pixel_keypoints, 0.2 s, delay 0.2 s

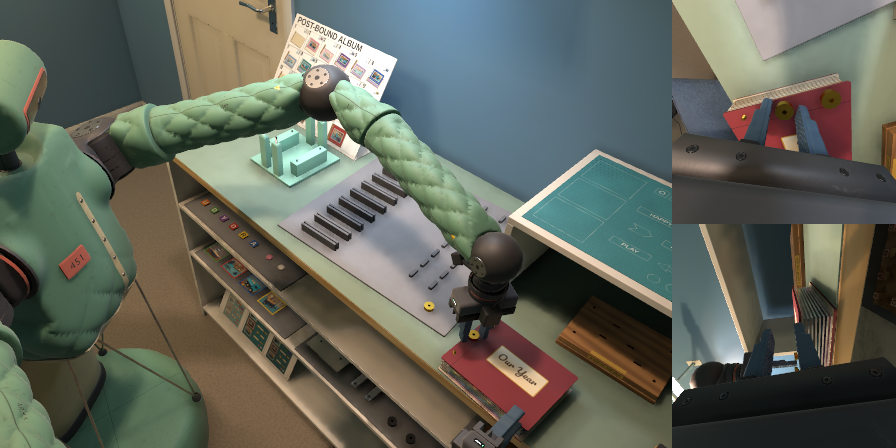R 302 333 945, 74 -45 50, 6 79 62, 26. L 267 212 1081, -1 74 67, 98 -13 16, 30. Base. Camera 1758, 1 -74 -67

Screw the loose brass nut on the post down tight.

R633857500 L647600500641660498631663502 B500500500
